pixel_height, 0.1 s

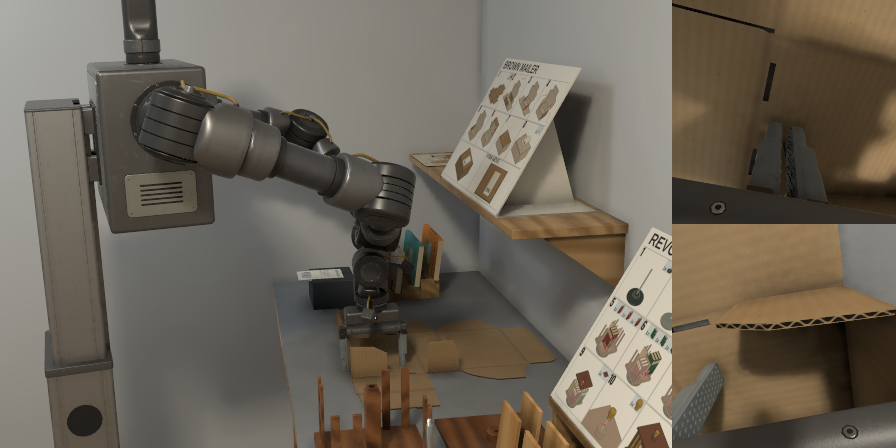R 60 698 1657, 2 100 0, -99 2 -11, 109. L 69 682 1822, 0 99 -15, 11 -15 -98, 7. Base. Camera 711, -1 23 97, 100 3 0

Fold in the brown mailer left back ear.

R373367002499500504499 L387317036504499491523 B500500500
